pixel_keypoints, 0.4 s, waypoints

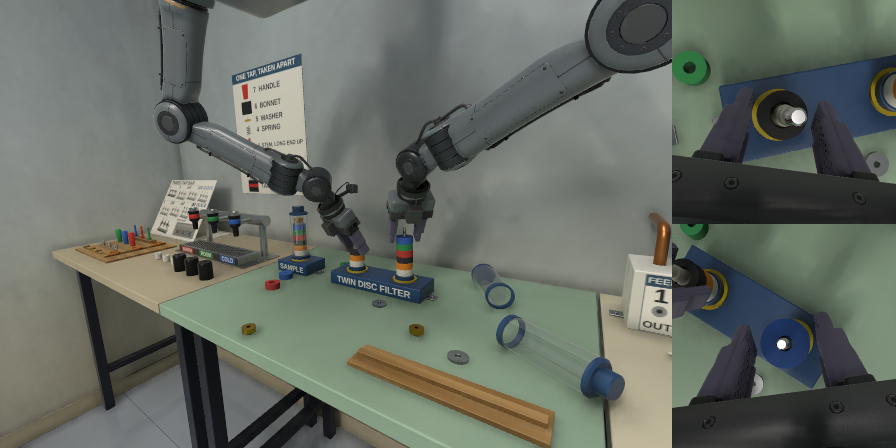R 165 27 785, 1 74 68, 100 -5 4, 52. L 55 62 875, 48 76 44, 54 14 -83, 52. Base. Camera 1130, -4 -98 -19

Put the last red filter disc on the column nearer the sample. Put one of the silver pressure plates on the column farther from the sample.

R575454482553515484582513484 L493480491 B500500500
